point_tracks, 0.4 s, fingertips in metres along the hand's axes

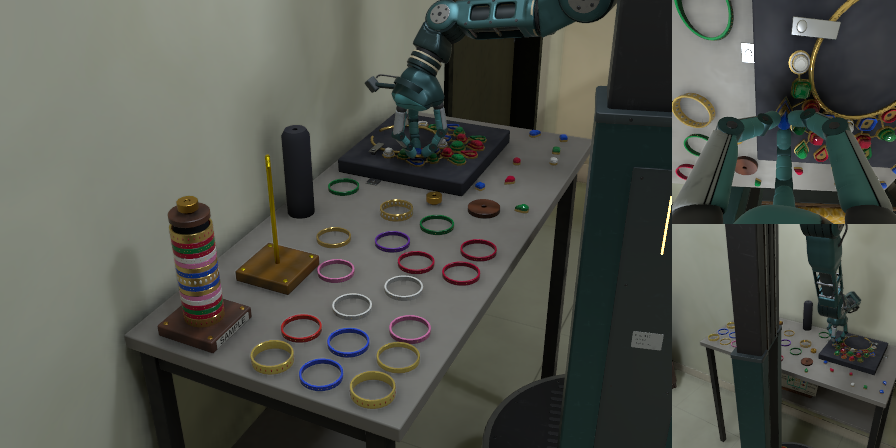R 157 -145 1614, 5 87 49, 80 -33 50, 13, tips 0 -14 152, 13 7 152, -14 8 152. Base. Camera 739, -5 -87 -49
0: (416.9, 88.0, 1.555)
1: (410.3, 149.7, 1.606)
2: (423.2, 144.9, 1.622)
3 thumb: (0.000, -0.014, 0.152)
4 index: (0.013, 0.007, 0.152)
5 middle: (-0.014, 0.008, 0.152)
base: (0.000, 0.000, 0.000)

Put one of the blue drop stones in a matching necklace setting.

0: (416.8, 96.0, 1.563)
1: (412.7, 156.1, 1.617)
2: (420.5, 153.2, 1.627)
3 thumb: (0.000, -0.008, 0.149)
4 index: (0.005, 0.003, 0.148)
5 middle: (-0.007, 0.004, 0.148)
